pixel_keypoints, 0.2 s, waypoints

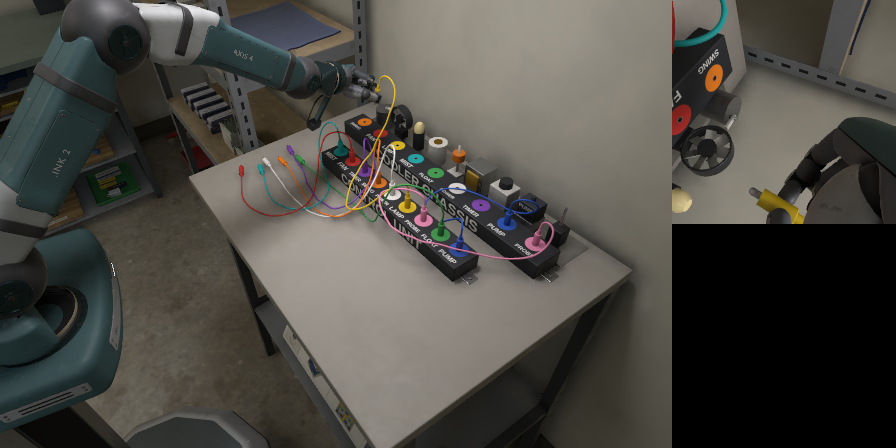R 100 -287 1026, 91 22 36, -13 -66 74, 0, tips 19 35 105, 19 56 107, 6 45 63. Base. Camera 1537, -8 -72 -69

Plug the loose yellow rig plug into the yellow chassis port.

R510293525560317521558314517t502519489i505482487m500500500
